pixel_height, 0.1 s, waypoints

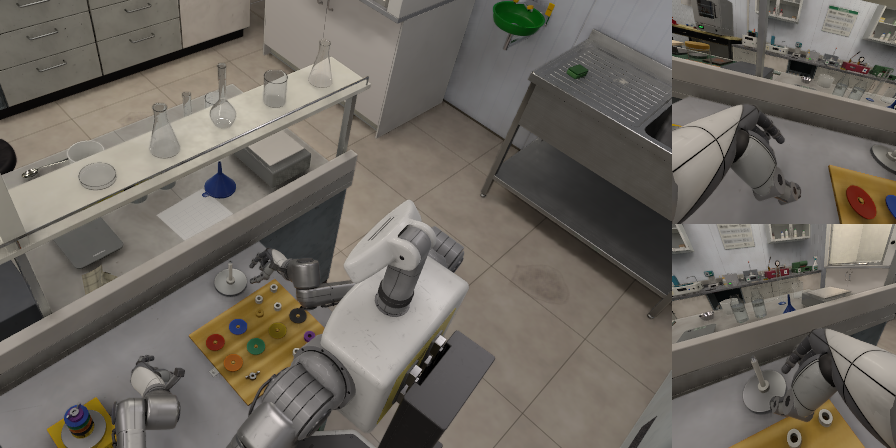R -75 1424 1052, -65 75 -6, -10 0 100, 25, tips 14 22 134, 16 79 135, 7 47 80, -11 43 71. L -282 1424 721, 26 70 66, 93 0 -36, 45, tips 12 -9 134, 16 -93 136, 7 -47 81, -11 -43 72. Camera 1523, 10 74 67, 99 -13 0

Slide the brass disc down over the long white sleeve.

R258279097500500500510t499492500i500507500m500500500r500500500 L163364098500500500499t500500500m500500500r500500500
